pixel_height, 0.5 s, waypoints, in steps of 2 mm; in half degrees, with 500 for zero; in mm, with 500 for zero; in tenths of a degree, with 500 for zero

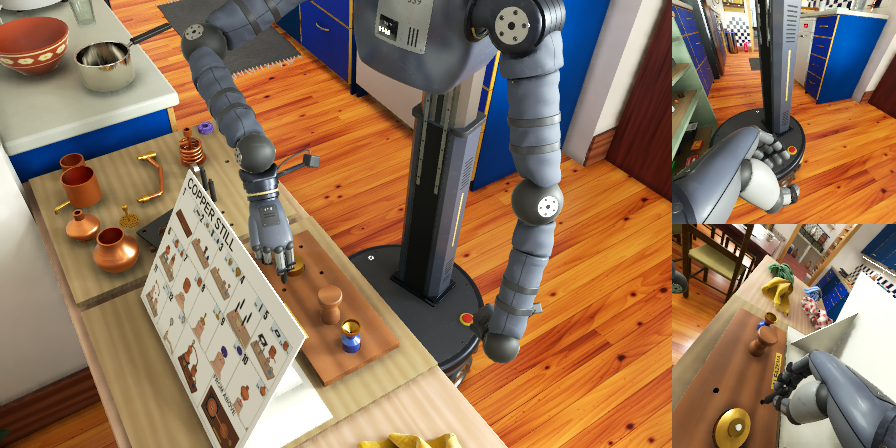R -106 855 770, 0 100 1, 28 1 -96, 3, tips 15 38 124, 24 57 125, 6 55 125, -10 43 56, -22 42 51. L 404 1174 852, 55 79 29, 48 -1 -88, 37, tips 15 -21 124, 21 -72 126, 4 -73 125, -13 -73 121, -28 -75 109. Base. Camera 1758, 0 70 72, 100 0 0

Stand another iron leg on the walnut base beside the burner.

R281266448499500500497t501511496i498492497m500496498r500500500l501500500 L503325293500500500501t500500500i500500500m500500500r500501500l500500500 B500500500
